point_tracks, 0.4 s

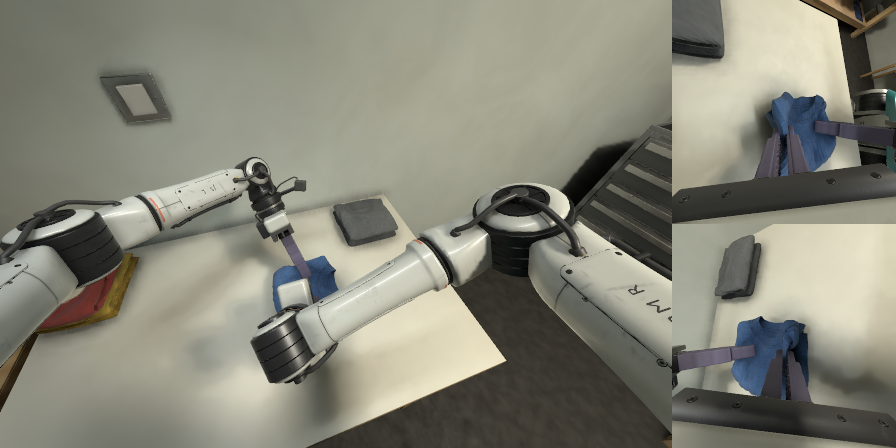R -47 178 547, 5 13 99, 27 95 -14, 6. L -77 117 607, 40 86 31, 28 20 -94, 10. Base. Head 3 46. Camera 572, 0 -70 -72
0: (304.1, 316.3, 0.428)
1: (312.2, 297.4, 0.549)
2: (315.3, 309.3, 0.545)
10: (281.0, 228.8, 0.570)
11: (304.7, 273.0, 0.593)
12: (302.8, 268.4, 0.621)
base: (0.000, 0.000, 0.000)
head: (0.050, 0.798)

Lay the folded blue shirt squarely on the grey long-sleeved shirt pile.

0: (306.2, 312.9, 0.412)
1: (313.4, 292.7, 0.533)
2: (316.7, 304.8, 0.530)
10: (280.1, 221.7, 0.557)
11: (305.0, 267.0, 0.579)
12: (303.0, 262.9, 0.606)
